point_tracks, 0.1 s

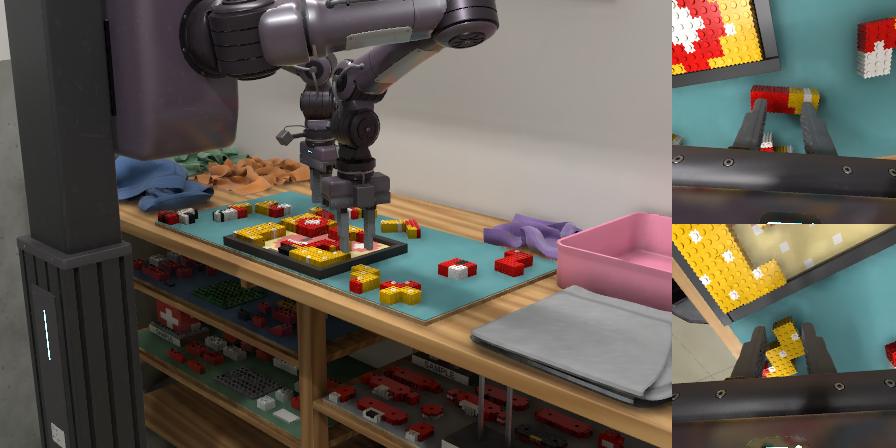R 36 35 1576, 2 96 27, 93 -11 34, 34. L -32 -53 1926, 1 96 28, -46 -24 86, 33. Base. Camera 538, -2 -96 -28
0: (354.7, 176.1, 1.543)
1: (341.3, 244.7, 1.566)
2: (369.8, 241.0, 1.585)
10: (319.1, 143.3, 1.893)
11: (314.7, 195.8, 1.949)
12: (325.8, 201.1, 1.903)
base: (0.000, 0.000, 0.000)

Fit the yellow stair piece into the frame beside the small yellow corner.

0: (357.5, 181.9, 1.535)
1: (345.9, 251.9, 1.552)
2: (370.6, 246.0, 1.582)
10: (318.9, 143.1, 1.892)
11: (311.1, 194.0, 1.962)
12: (329.7, 202.6, 1.889)
